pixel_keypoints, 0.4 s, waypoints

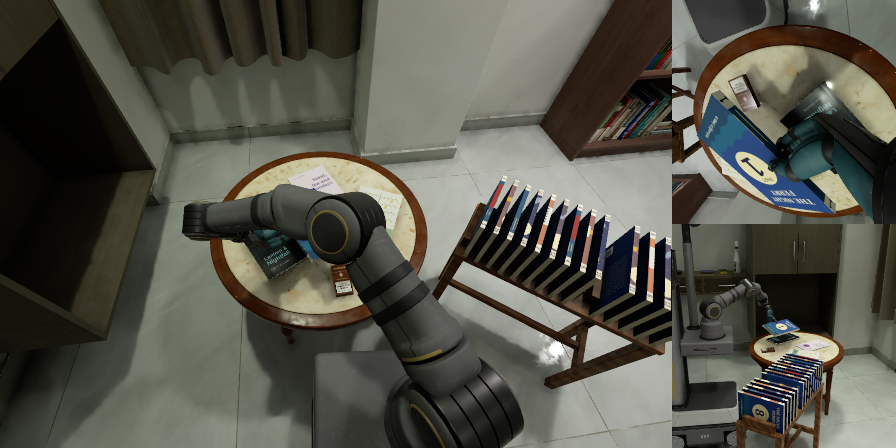R -105 12 755, 82 -33 46, -15 66 73, 6, tips 13 29 104, 20 47 106, 5 47 105. Base. Camera 1233, 0 -60 -80

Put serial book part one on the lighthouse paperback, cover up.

R407533500455502503455509496t502521491i498489496m499491496 B526591515
